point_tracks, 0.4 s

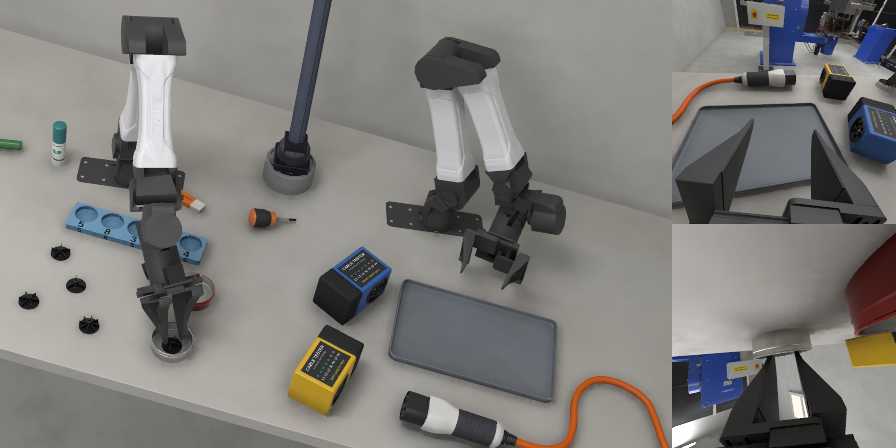R -272 185 1802, 24 97 1, 86 -22 47, 26. L 263 91 1933, -42 80 -44, -91 -36 21, 75. Camera 1467, 20 -69 -70
0: (153.9, 264.1, 1.801)
1: (158.5, 337.8, 1.791)
2: (184.0, 330.6, 1.813)
10: (506.5, 220.6, 1.986)
11: (458.0, 264.2, 1.943)
12: (508.0, 284.1, 1.923)

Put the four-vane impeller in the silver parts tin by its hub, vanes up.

0: (154.0, 262.6, 1.801)
1: (158.4, 336.3, 1.792)
2: (184.1, 329.0, 1.814)
